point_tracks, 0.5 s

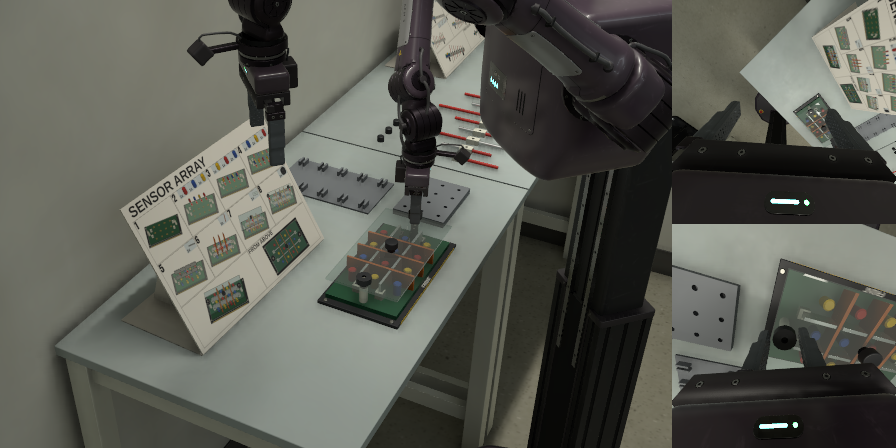R 164 -25 1882, 0 83 56, -12 56 -82, 37. L -99 -125 1303, 0 83 56, -30 -54 79, 110. Base. Camera 1967, 0 -83 -56
0: (417.6, 160.7, 1.814)
1: (415.2, 203.7, 1.905)
2: (413.9, 218.6, 1.858)
10: (261.8, 57.7, 1.235)
11: (255.0, 115.4, 1.354)
12: (276.8, 157.4, 1.252)
base: (0.000, 0.000, 0.000)

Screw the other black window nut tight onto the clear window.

0: (417.7, 160.7, 1.814)
1: (402.9, 206.6, 1.895)
2: (426.3, 215.5, 1.868)
10: (261.8, 57.6, 1.236)
11: (255.1, 115.4, 1.354)
12: (276.9, 157.3, 1.252)
